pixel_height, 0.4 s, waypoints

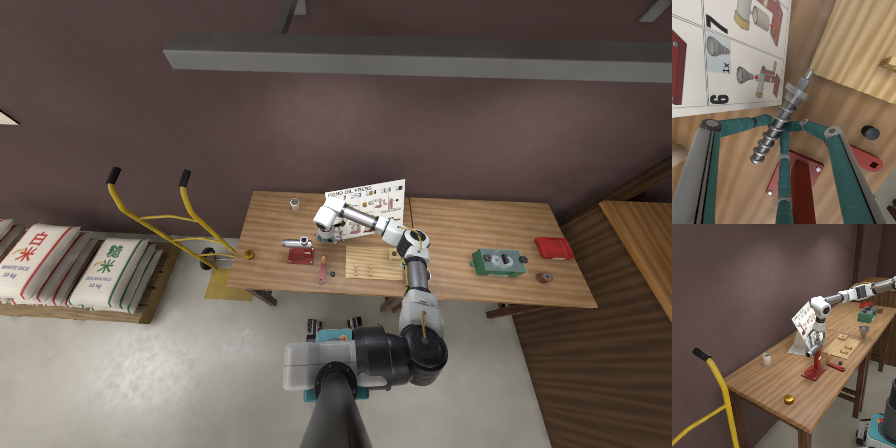R -43 1083 503, 2 99 14, -21 15 -97, 12, tips 0 -27 199, 3 3 199, -4 4 199. Base. Camera 1165, 0 88 48, 100 0 0

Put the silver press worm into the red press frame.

R331247164527479497513t500522494i473483485m526484486 B500500500
